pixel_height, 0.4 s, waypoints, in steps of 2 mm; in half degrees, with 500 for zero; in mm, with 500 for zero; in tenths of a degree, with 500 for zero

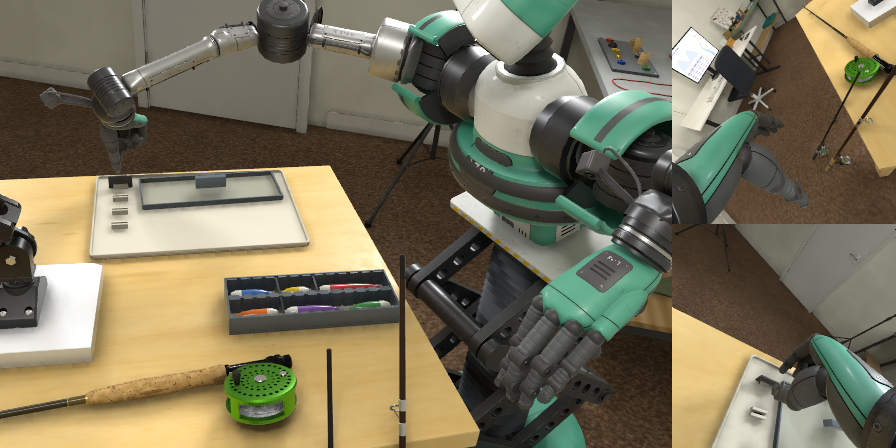R -368 620 1204, -3 100 8, -12 -8 99, 9, tips 15 29 125, 15 64 126, 6 43 74, -10 40 66, -21 39 60. L 258 460 524, 1 100 -1, 88 -1 48, 96, tips 15 12 123, 21 -106 124, 4 -106 125, -13 -107 122, -28 -104 102. Base. Camera 1428, 4 52 86, 100 -9 0

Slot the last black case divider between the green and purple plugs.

R119173388500501500499t500500499i500500500m500500500r500500500l500500500 L551363484 B500500500
